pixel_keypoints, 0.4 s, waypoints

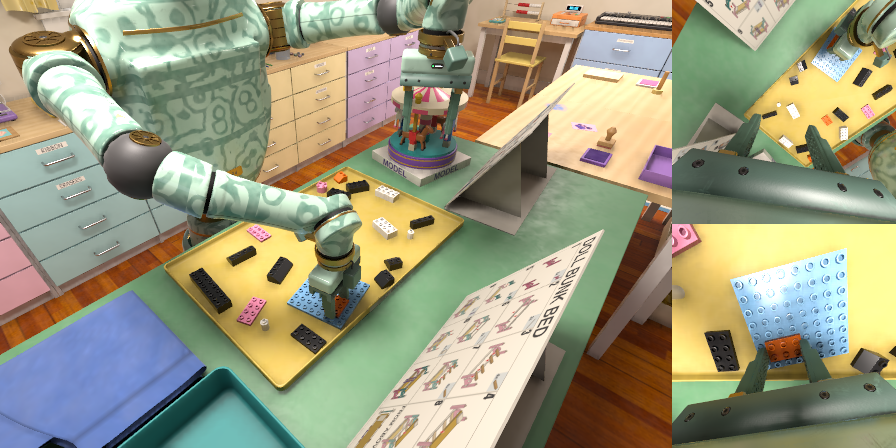R 2 156 721, 3 77 63, 50 -56 66, 44. L 164 -178 652, 1 78 62, -98 -11 15, 63. Base. Camera 598, -1 -78 -62

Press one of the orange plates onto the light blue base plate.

R498552502490637496509597506 L597254514564356514609361512 B500500500
